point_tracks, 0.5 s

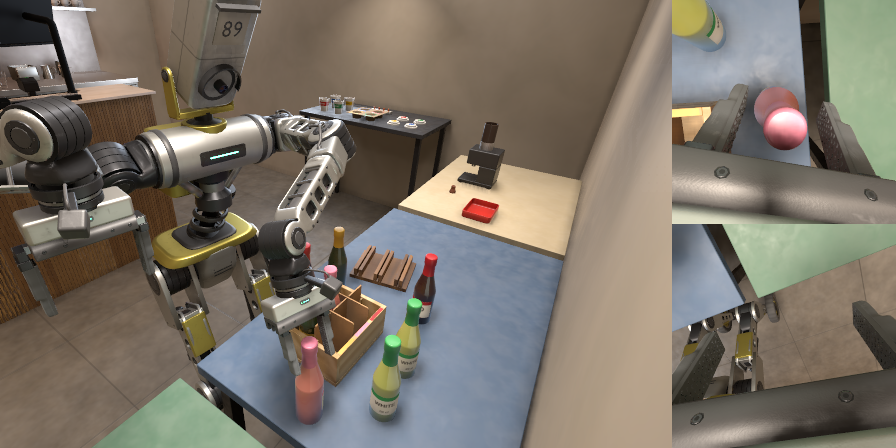R -316 80 492, -4 87 49, -68 34 -65, 110. L -40 225 618, 22 96 17, -78 27 -56, 60. Base. Camera 663, 4 -87 -49
0: (73.2, 202.5, 0.433)
1: (149.8, 262.7, 0.534)
2: (43.4, 305.8, 0.449)
10: (294.6, 290.0, 0.597)
11: (291.2, 367.4, 0.596)
12: (329.8, 344.9, 0.640)
base: (0.000, 0.000, 0.000)

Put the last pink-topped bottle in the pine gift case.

0: (73.2, 202.5, 0.433)
1: (149.8, 262.7, 0.534)
2: (43.4, 305.7, 0.449)
10: (294.0, 291.4, 0.598)
11: (301.3, 362.5, 0.608)
12: (320.5, 351.2, 0.630)
